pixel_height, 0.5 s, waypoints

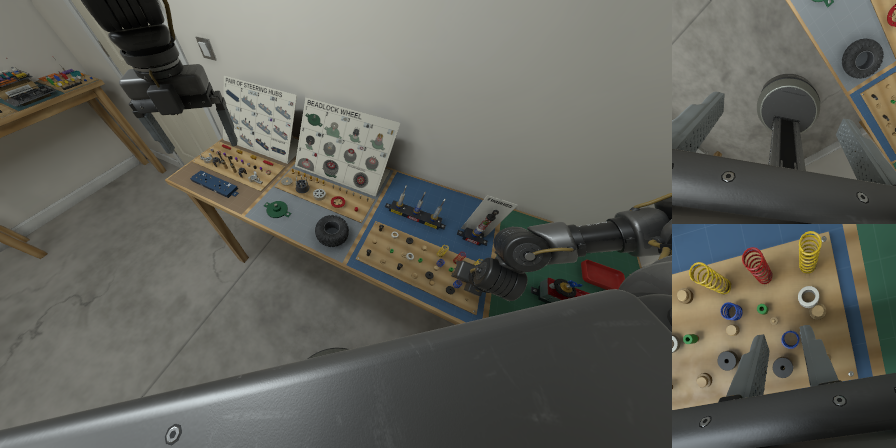R 395 651 266, 20 90 39, 88 0 -47, 32. L -264 263 384, 0 100 0, 98 0 20, 110. Base. Camera 723, 0 81 58, 100 0 0

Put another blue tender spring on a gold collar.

R458282026500500500500 L200141460 B500500500
